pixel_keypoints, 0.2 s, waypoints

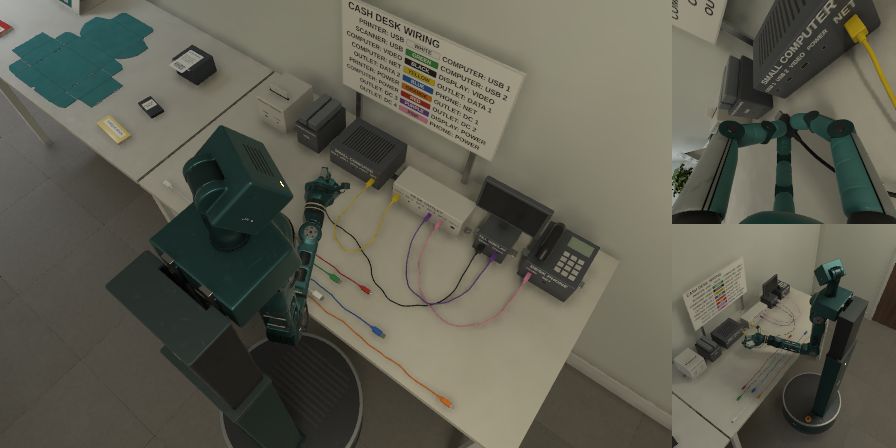R -30 -144 1512, 18 -50 84, -7 85 52, 11, tips 0 -5 145, 15 9 151, -15 9 151. Base. Camera 1292, -3 -53 -85

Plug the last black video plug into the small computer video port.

R483449504496424506495433502t500500500i482490489m518490490
